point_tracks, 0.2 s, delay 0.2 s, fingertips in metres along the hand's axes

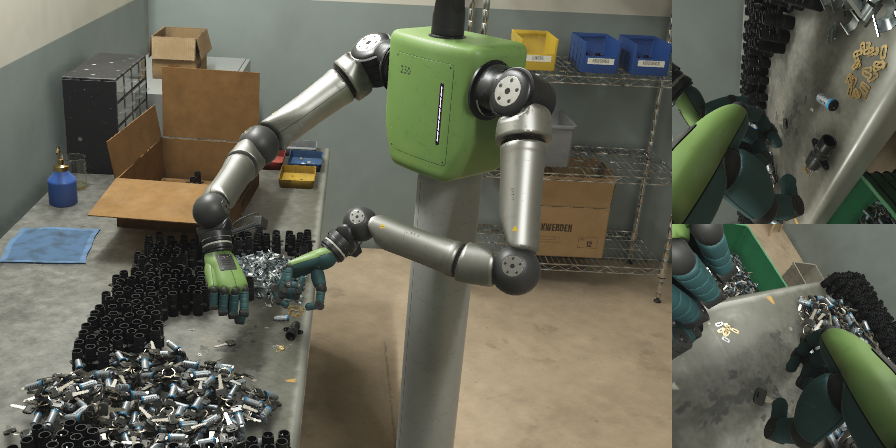R -205 190 1732, -8 95 31, 46 31 -83, 19, tips 17 24 106, 17 71 108, 6 44 74, -10 40 66, -21 39 59. L -81 176 1774, -16 94 -30, 98 11 -16, 19, tips 17 -23 106, 17 -71 108, 6 -44 74, -10 -40 66, -21 -39 60. Camera 865, 4 -93 -36
0: (234.2, 262.7, 1.695)
1: (227.7, 315.4, 1.748)
2: (234.7, 323.3, 1.716)
3 thumb: (0.017, 0.024, 0.106)
4 index: (0.017, 0.071, 0.108)
5 middle: (0.006, 0.044, 0.074)
6 ring: (-0.010, 0.040, 0.066)
7 little: (-0.021, 0.039, 0.059)
10: (305.0, 253.6, 1.810)
11: (304.4, 311.2, 1.771)
12: (285.6, 308.7, 1.777)
13 thumb: (0.017, -0.023, 0.106)
14 index: (0.017, -0.071, 0.108)
15 middle: (0.006, -0.044, 0.074)
16 ring: (-0.010, -0.040, 0.066)
17 little: (-0.021, -0.039, 0.060)

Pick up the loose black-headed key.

0: (238.0, 271.1, 1.703)
1: (227.2, 323.2, 1.754)
2: (236.0, 331.4, 1.723)
5 middle: (0.006, 0.044, 0.075)
10: (305.0, 253.6, 1.810)
11: (304.5, 311.2, 1.771)
12: (285.5, 308.7, 1.777)
13 thumb: (0.017, -0.023, 0.107)
